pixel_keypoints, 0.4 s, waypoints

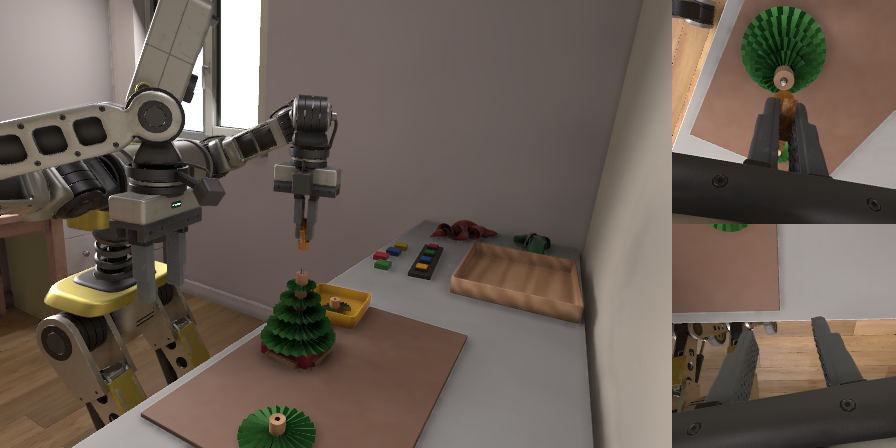R -223 76 545, -8 96 26, -28 23 -93, 46. L -57 14 780, -8 96 26, 98 12 -17, 9. Base. Camera 471, 7 -96 -26

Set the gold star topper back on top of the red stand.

R323449500 L471434508474531509461529508
